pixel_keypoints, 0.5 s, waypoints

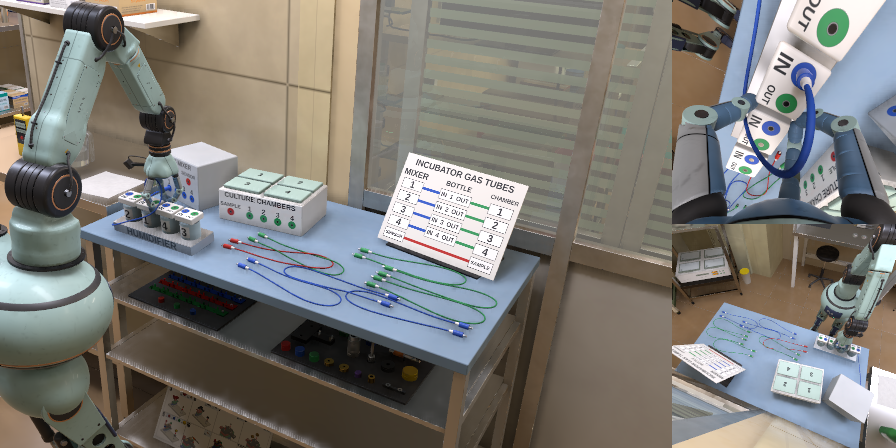R -489 -58 1964, -4 90 43, 52 -34 78, 36, tips 0 -41 146, 8 18 142, -2 18 141. Base. Camera 897, 5 -91 -42

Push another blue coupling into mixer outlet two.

R327413482325477486336469480t500534487i481476482m519473480 B500500500
